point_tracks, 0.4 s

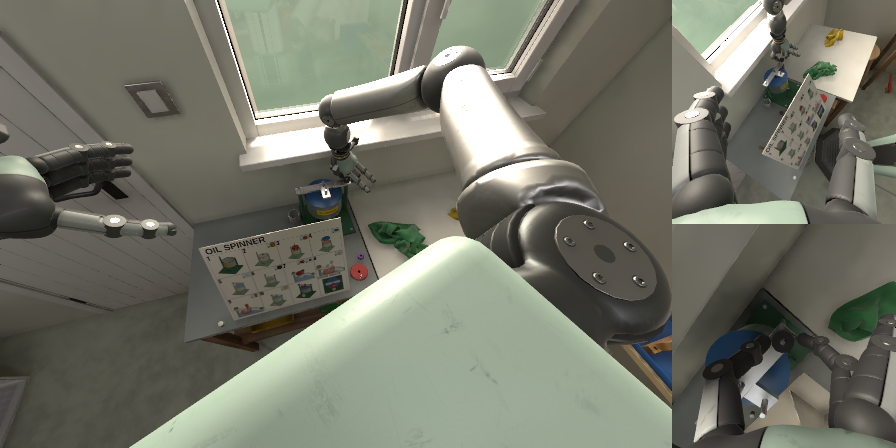R 42 -179 861, 17 34 93, 87 40 -30, 30, tips 0 -25 145, 23 100 131, 0 23 146, -23 99 133. L -291 -46 331, 53 -19 83, 65 71 -26, 126, tips 0 76 145, 23 -74 147, 0 -74 147, -23 -74 147. Base. Camera 838, 0 -55 -84
0: (341.6, 157.5, 0.750)
1: (340.3, 174.3, 0.869)
2: (351.8, 178.7, 0.854)
3: (0.000, -0.025, 0.145)
4: (0.023, 0.100, 0.131)
5: (0.000, 0.023, 0.146)
6: (-0.023, 0.099, 0.133)
10: (-7.2, 200.7, 0.232)
11: (160.5, 227.4, 0.313)
12: (118.2, 160.2, 0.350)
13: (0.000, 0.076, 0.145)
14: (0.023, -0.074, 0.147)
15: (0.000, -0.074, 0.147)
16: (-0.023, -0.074, 0.147)
base: (0.000, 0.000, 0.000)

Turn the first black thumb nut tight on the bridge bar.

0: (341.2, 157.8, 0.751)
1: (340.9, 175.2, 0.869)
2: (350.5, 178.8, 0.856)
3: (0.000, -0.021, 0.145)
4: (0.023, 0.103, 0.129)
5: (0.000, 0.020, 0.146)
6: (-0.023, 0.103, 0.129)
10: (-7.3, 200.8, 0.232)
11: (160.6, 227.5, 0.313)
12: (118.2, 160.2, 0.350)
